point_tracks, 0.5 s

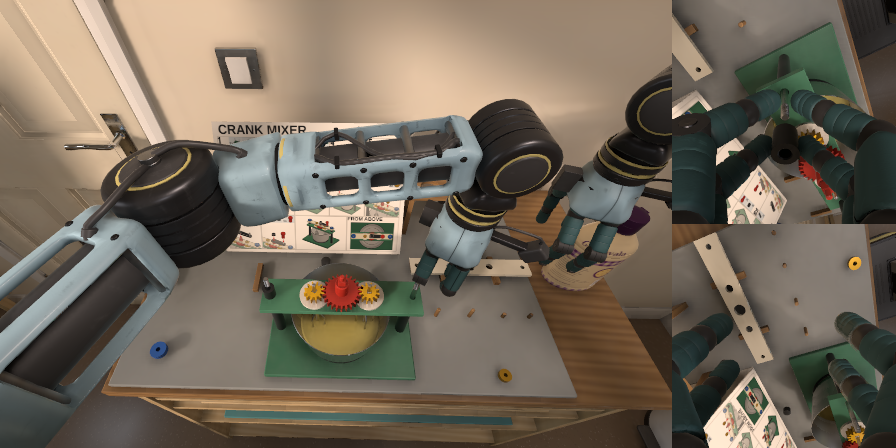R 332 23 473, 0 64 77, -34 72 -60, 65, tips 18 -41 131, 19 41 131, -19 41 131, -19 -41 131. L 145 70 460, -5 62 78, -47 68 -57, 6, tips 18 12 129, 19 -10 129, -19 -14 131, -19 17 131. Base. Head 0 50. Camera 1501, 0 -64 -77
0: (610.7, 177.9, 0.381)
1: (555.0, 217.8, 0.499)
2: (559.5, 260.7, 0.448)
3: (0.018, -0.041, 0.131)
4: (0.019, 0.041, 0.131)
5: (-0.019, 0.041, 0.131)
6: (-0.019, -0.041, 0.131)
10: (465.6, 218.9, 0.366)
11: (432.5, 278.2, 0.452)
12: (437.7, 264.6, 0.467)
13: (0.018, 0.012, 0.129)
14: (0.019, -0.010, 0.129)
15: (-0.019, -0.014, 0.131)
16: (-0.019, 0.017, 0.131)
base: (0.000, 0.000, 0.000)
head: (0.002, 0.873)

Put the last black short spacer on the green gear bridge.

0: (610.5, 177.8, 0.381)
1: (554.9, 217.8, 0.499)
2: (559.4, 260.5, 0.448)
10: (460.1, 230.3, 0.381)
11: (429.7, 284.0, 0.469)
12: (433.7, 273.6, 0.480)
13: (0.018, 0.006, 0.128)
14: (0.019, -0.003, 0.126)
15: (-0.019, -0.001, 0.125)
16: (-0.019, 0.002, 0.125)
